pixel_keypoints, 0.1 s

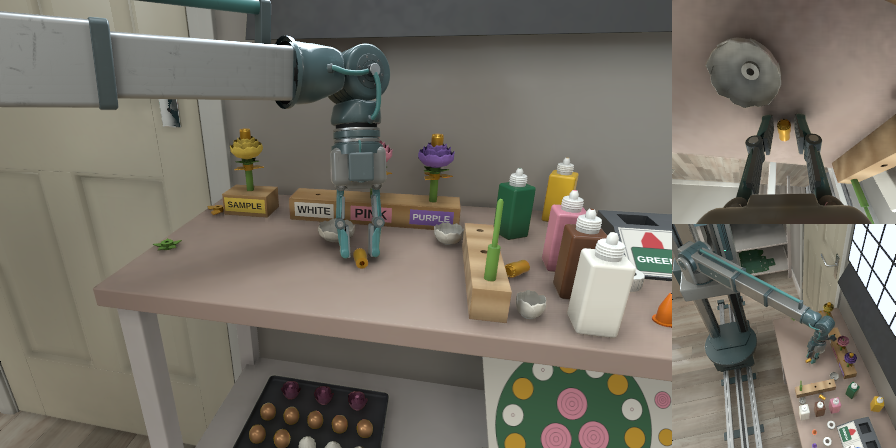R 33 30 601, 3 99 13, 100 -4 6, 27. Base. Camera 1077, -1 -92 -38

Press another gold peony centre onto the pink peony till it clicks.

R520402500505532501539530501 B500500500
